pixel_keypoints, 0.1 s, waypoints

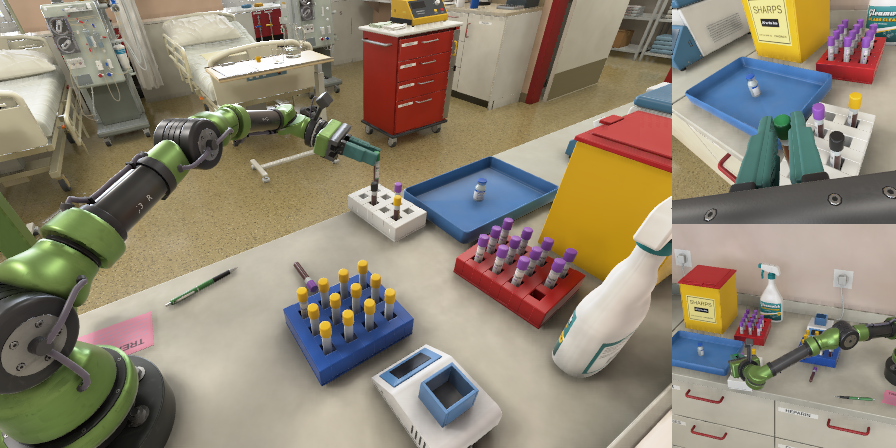R 81 -151 767, 91 40 -11, -34 58 -74, 15. Camera 477, -5 -79 -61

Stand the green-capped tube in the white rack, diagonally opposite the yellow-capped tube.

R487367499537393496534401502
